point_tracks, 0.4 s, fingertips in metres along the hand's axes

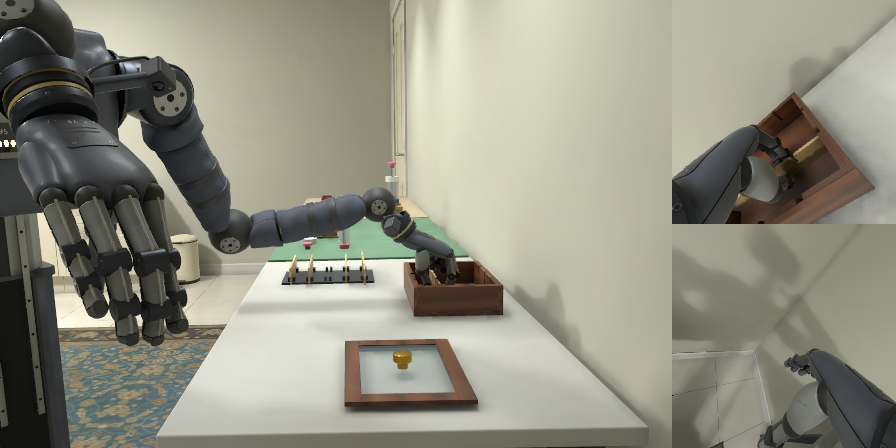R -149 55 402, 3 99 15, 71 8 -70, 96, tips 15 -12 123, 21 106 124, 4 106 125, -13 107 122, -28 104 102. L 216 139 1189, 13 97 20, -99 12 5, 7, tips 15 -36 124, 24 -58 125, 7 -58 125, -10 -43 56, -22 -42 51. Base. Camera 354, -3 -99 -15
0: (110.2, 129.9, 0.384)
1: (91.7, 287.3, 0.442)
2: (166.7, 316.6, 0.361)
3 thumb: (0.015, -0.012, 0.123)
4 index: (0.021, 0.106, 0.124)
5 middle: (0.004, 0.106, 0.125)
6 ring: (-0.013, 0.107, 0.122)
7 little: (-0.028, 0.104, 0.102)
10: (431.9, 233.8, 1.164)
11: (431.0, 289.6, 1.189)
12: (443.8, 288.1, 1.188)
13 thumb: (0.015, -0.036, 0.124)
14 index: (0.024, -0.058, 0.125)
15 middle: (0.007, -0.058, 0.125)
16 ring: (-0.010, -0.043, 0.056)
17 little: (-0.022, -0.042, 0.051)
base: (0.000, 0.000, 0.000)

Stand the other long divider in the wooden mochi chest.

0: (110.1, 129.8, 0.384)
1: (91.6, 287.2, 0.442)
2: (166.6, 316.5, 0.361)
10: (431.9, 231.3, 1.163)
11: (427.8, 287.5, 1.189)
12: (447.0, 285.2, 1.187)
13 thumb: (0.015, -0.029, 0.124)
14 index: (0.024, -0.065, 0.125)
15 middle: (0.007, -0.065, 0.125)
16 ring: (-0.010, -0.041, 0.063)
17 little: (-0.021, -0.040, 0.057)
